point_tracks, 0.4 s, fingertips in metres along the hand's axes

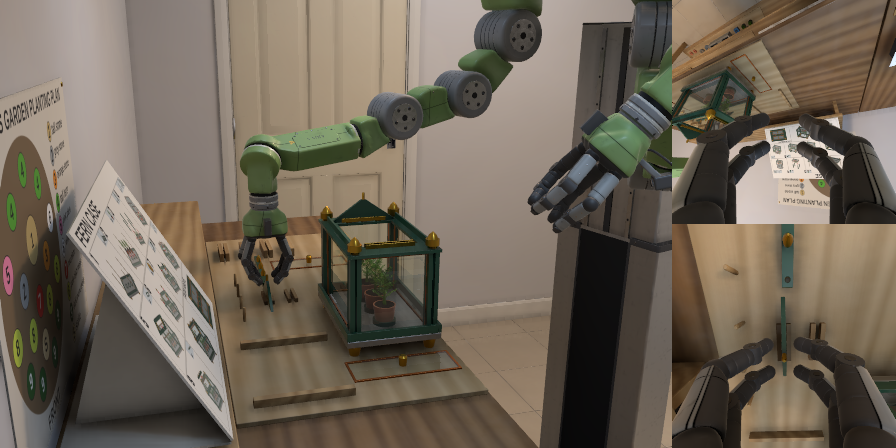R -146 109 1400, 1 96 27, 97 -7 22, 22, tips 18 -19 146, 18 19 147, -18 19 147, -18 -19 147. L 286 -19 887, -63 71 32, -19 26 -95, 32, tips 19 24 146, 18 -24 146, -18 -24 146, -18 24 147. Base. Camera 550, -1 -96 -27
0: (263.6, 219.9, 1.368)
1: (256.1, 275.3, 1.396)
2: (275.7, 273.5, 1.405)
3 thumb: (0.018, -0.019, 0.146)
4 index: (0.018, 0.019, 0.147)
5 middle: (-0.018, 0.019, 0.147)
6 ring: (-0.018, -0.019, 0.147)
10: (616.6, 142.0, 0.848)
11: (550.4, 213.6, 0.863)
12: (546.0, 204.2, 0.912)
13 thumb: (0.019, 0.024, 0.146)
14 index: (0.018, -0.024, 0.146)
15 middle: (-0.018, -0.024, 0.146)
16 ring: (-0.018, 0.024, 0.147)
base: (0.000, 0.000, 0.000)

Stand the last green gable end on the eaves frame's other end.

0: (263.9, 232.9, 1.375)
1: (256.1, 287.8, 1.403)
2: (275.8, 285.9, 1.412)
4 index: (0.018, 0.020, 0.146)
6 ring: (-0.018, -0.019, 0.146)
10: (616.5, 142.1, 0.848)
11: (550.3, 213.7, 0.863)
12: (545.9, 204.3, 0.912)
13 thumb: (0.018, 0.024, 0.146)
14 index: (0.018, -0.024, 0.147)
15 middle: (-0.018, -0.024, 0.147)
